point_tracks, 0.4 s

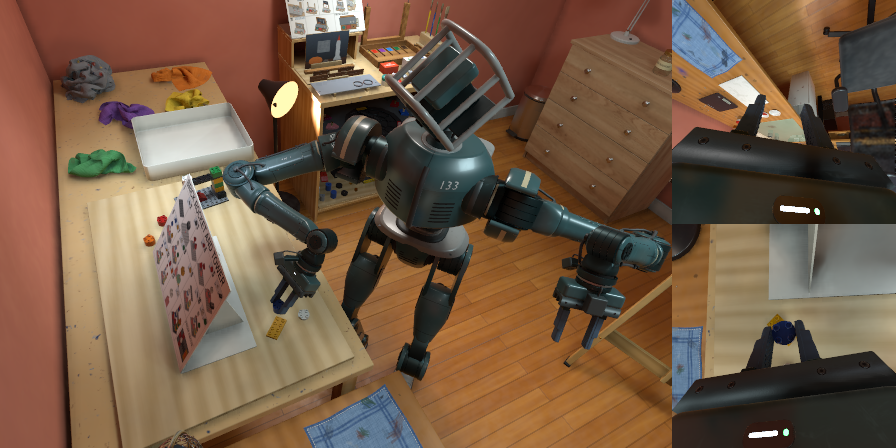R -145 207 1108, -54 79 29, -59 -60 55, 30. L 484 235 884, -18 94 30, 97 22 -11, 50. Base. Camera 1037, 7 -70 -71
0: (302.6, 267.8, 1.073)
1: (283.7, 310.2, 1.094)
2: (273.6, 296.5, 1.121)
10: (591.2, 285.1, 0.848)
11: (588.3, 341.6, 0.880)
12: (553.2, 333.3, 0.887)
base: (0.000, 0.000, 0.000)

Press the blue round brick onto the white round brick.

0: (305.5, 259.9, 1.100)
1: (284.1, 297.3, 1.130)
2: (280.1, 291.9, 1.142)
10: (591.2, 285.1, 0.848)
11: (588.4, 341.7, 0.880)
12: (553.3, 333.3, 0.887)
